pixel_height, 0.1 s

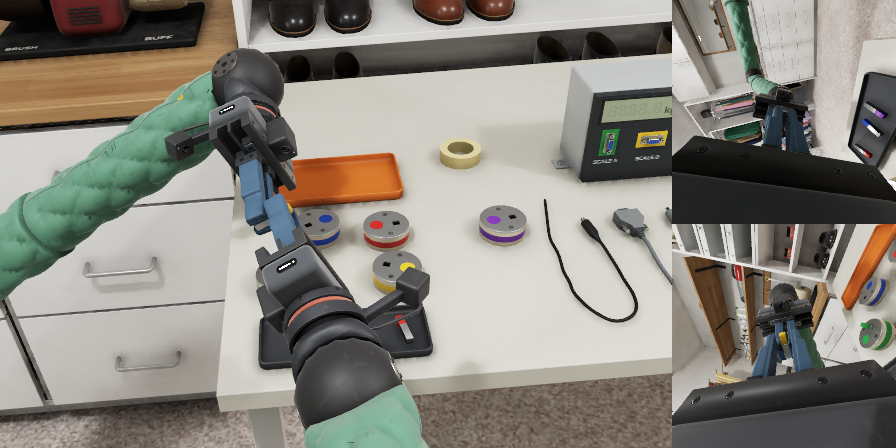R -74 408 574, -29 -17 94, 33 90 27, 20. L -98 414 585, 13 23 -96, 34 90 26, 7. Camera 585, -3 59 81, 100 5 0

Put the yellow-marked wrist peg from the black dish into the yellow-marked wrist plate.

R283215177500500500480 L259215171500500500494
